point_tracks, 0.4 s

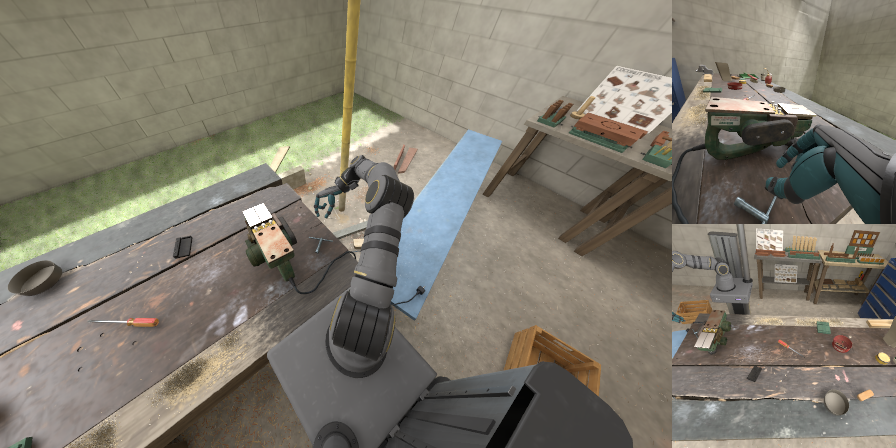R -49 -34 815, -16 96 22, -98 -18 8, 8, tips 13 25 104, 13 54 105, 5 36 62. Base. Head -38 52. Camera 1559, 0 -62 -78
0: (326.6, 180.5, 0.788)
1: (325.2, 214.3, 0.813)
2: (317.7, 212.9, 0.816)
3: (0.013, 0.025, 0.104)
4: (0.013, 0.054, 0.105)
5: (0.005, 0.036, 0.062)
base: (0.000, 0.000, 0.000)
head: (-0.669, 0.899)

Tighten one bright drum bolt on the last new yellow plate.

0: (327.3, 195.4, 0.845)
1: (326.1, 226.5, 0.871)
2: (319.0, 225.2, 0.873)
3: (0.013, 0.024, 0.104)
4: (0.013, 0.055, 0.105)
head: (-0.667, 0.899)
